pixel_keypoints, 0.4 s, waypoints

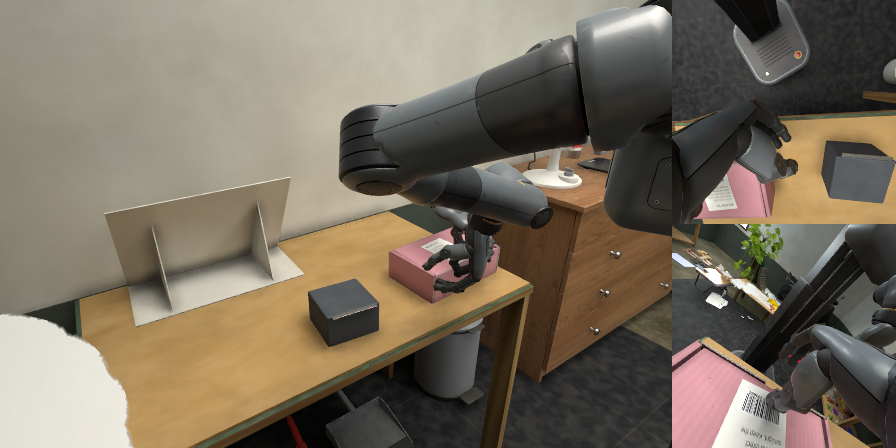R 323 72 988, 17 96 22, 52 11 -85, 55, tips 17 11 123, 27 83 125, 6 83 125, -13 41 67. L 203 103 846, -74 39 55, -54 -83 -14, 28, tips 17 -24 124, 26 -69 125, 6 -69 124, -13 -40 67. Base. Camera 592, -3 -91 -41

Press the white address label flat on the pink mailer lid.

R612456535605524535630531531t500499500i500500500m500500500r500500499 L654544501591558500605590501t500500500i500500500m500501500r500501500 B500500500
